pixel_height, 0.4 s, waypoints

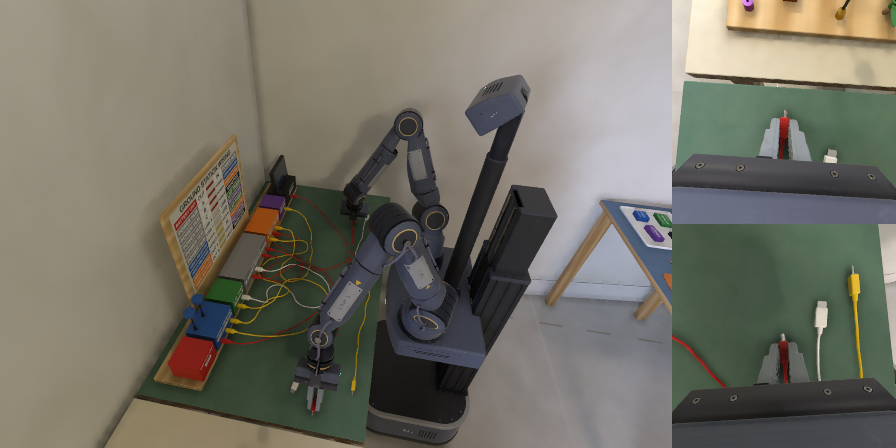R 115 966 1178, 7 91 42, 99 0 -16, 11. L -21 966 407, -8 91 -41, -98 0 20, 11. Base. Camera 988, 2 65 76, 100 -4 0

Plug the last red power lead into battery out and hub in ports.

R346218059500475500489 L305390059500525501489 B500500500
